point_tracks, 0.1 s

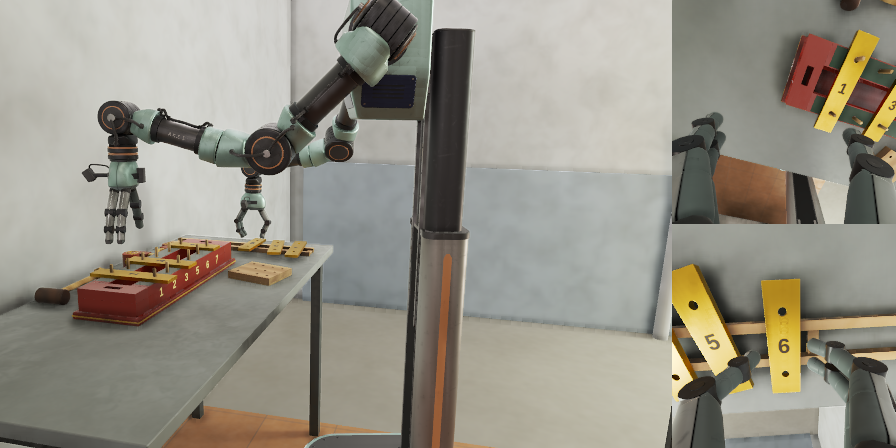R -295 33 1817, -4 98 20, -98 -9 20, 51, tips 0 -35 145, 12 33 147, -12 34 146. L -447 11 1104, -2 98 20, -4 -20 98, 126, tips 0 75 145, 12 -74 147, -12 -74 147. Base. Camera 1222, 2 -98 -20
0: (252.0, 198.9, 1.793)
1: (261.2, 233.3, 1.810)
2: (242.2, 231.5, 1.825)
3: (0.000, -0.035, 0.145)
4: (0.012, 0.033, 0.147)
5: (-0.012, 0.034, 0.146)
10: (123.4, 172.3, 1.080)
11: (138.1, 221.5, 1.176)
12: (114.0, 235.7, 1.033)
13: (0.000, 0.075, 0.145)
14: (0.012, -0.074, 0.147)
15: (-0.012, -0.074, 0.147)
base: (0.000, 0.000, 0.000)

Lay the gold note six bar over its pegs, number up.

0: (251.8, 201.0, 1.794)
1: (261.0, 235.4, 1.812)
2: (242.0, 233.6, 1.826)
3: (0.000, -0.035, 0.146)
4: (0.012, 0.034, 0.147)
10: (123.3, 172.4, 1.080)
11: (138.2, 221.4, 1.176)
12: (114.1, 235.8, 1.033)
